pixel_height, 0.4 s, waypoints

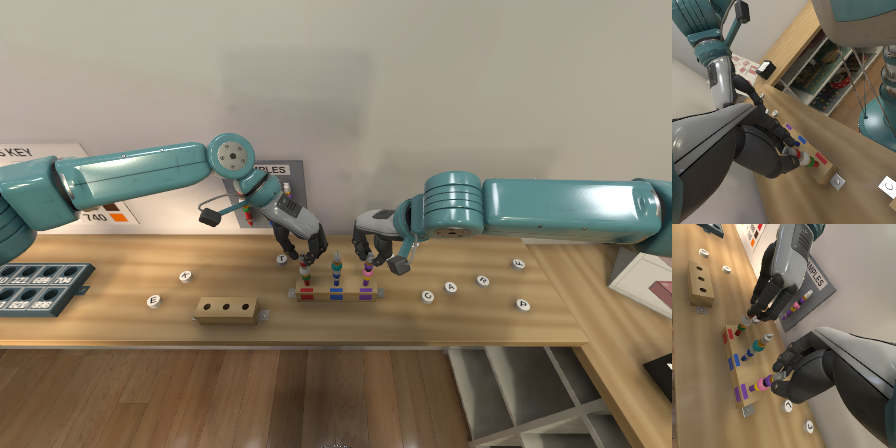R 68 407 316, 1 100 0, -61 0 79, 12, tips 13 34 124, 24 59 125, 7 63 125. L -68 408 321, -1 100 0, -98 -1 21, 14, tips 16 -33 124, 24 -62 126, 6 -61 125. Base. Head 0 45. Camera 548, 0 71 71, 100 0 0

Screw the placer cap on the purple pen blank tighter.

R370255141500427500504t501498500i500504500m500501500 L301255141500428499505t500502500i500498500m500498500 B500500500
